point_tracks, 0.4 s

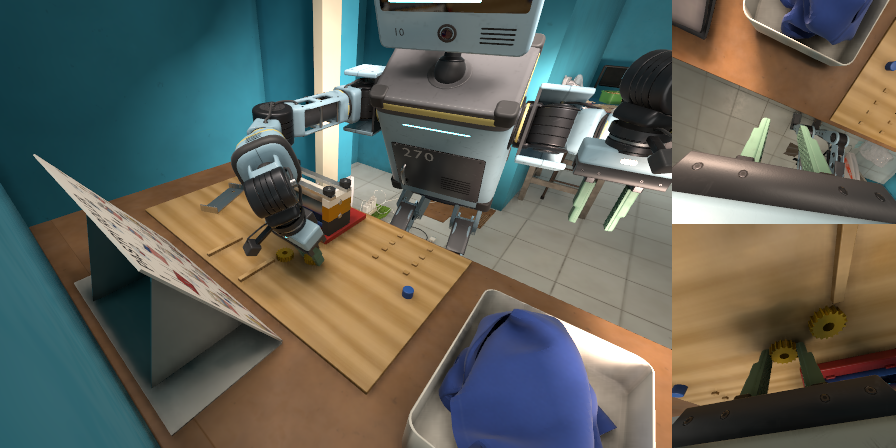R -54 68 692, 26 58 77, -75 -38 54, 35. L 423 -10 524, -2 83 56, -86 -29 41, 39. Base. Camera 470, 2 -83 -55
0: (289.9, 222.2, 0.599)
1: (319.5, 259.8, 0.677)
2: (301.7, 248.9, 0.707)
10: (630.0, 146.7, 0.457)
11: (570.4, 211.9, 0.536)
12: (613.1, 222.0, 0.512)
base: (0.000, 0.000, 0.000)

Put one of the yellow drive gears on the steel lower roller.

0: (288.0, 191.6, 0.580)
1: (315.4, 235.7, 0.655)
2: (301.1, 230.1, 0.676)
10: (630.0, 146.7, 0.458)
11: (570.5, 211.9, 0.536)
12: (613.2, 222.0, 0.512)
